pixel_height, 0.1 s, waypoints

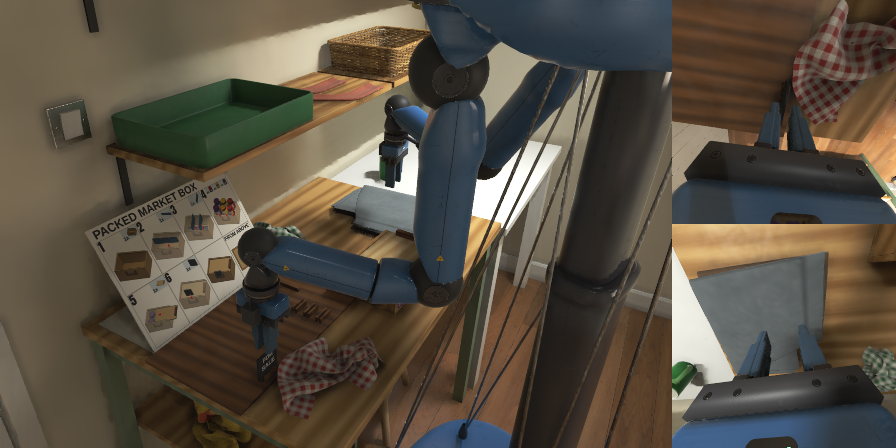R 176 659 1472, 0 100 0, -46 0 -89, 40. L -138 723 816, 0 100 0, 85 0 -53, 16. Base. Camera 815, 0 48 88, 100 0 0

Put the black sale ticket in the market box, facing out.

R392179156 L265347079500500499500 B500500500
